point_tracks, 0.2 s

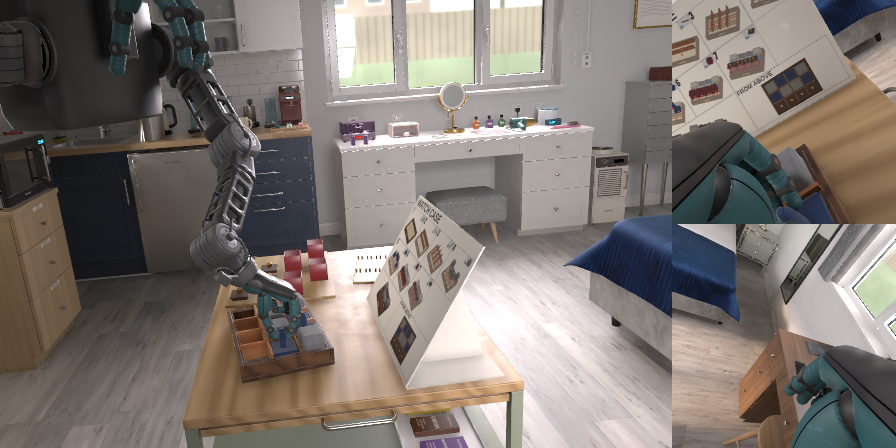R -193 -176 599, 7 96 28, 91 6 -41, 96, tips 15 -12 123, 21 106 124, 4 106 125, -13 107 122. L -111 219 1126, 8 96 27, -96 15 -25, 9, tips 15 -34 124, 24 -58 125, 7 -59 125, -10 -41 60. Base. Camera 590, -7 -96 -28
0: (138.2, -61.9, 0.566)
1: (116.7, 63.7, 0.623)
2: (200.0, 56.6, 0.575)
3: (0.015, -0.012, 0.123)
4: (0.021, 0.106, 0.124)
5: (0.004, 0.106, 0.125)
6: (-0.013, 0.107, 0.122)
10: (274.0, 275.9, 1.093)
11: (273.5, 332.4, 1.122)
12: (287.6, 329.5, 1.130)
13: (0.015, -0.034, 0.124)
14: (0.024, -0.058, 0.125)
15: (0.007, -0.059, 0.125)
16: (-0.010, -0.041, 0.060)
base: (0.000, 0.000, 0.000)

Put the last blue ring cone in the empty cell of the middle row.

0: (138.3, -62.0, 0.566)
1: (116.8, 63.7, 0.623)
2: (200.2, 56.5, 0.575)
10: (274.1, 276.8, 1.094)
11: (275.8, 332.9, 1.124)
12: (285.5, 330.9, 1.129)
13: (0.016, -0.040, 0.123)
14: (0.023, -0.054, 0.125)
15: (0.007, -0.057, 0.124)
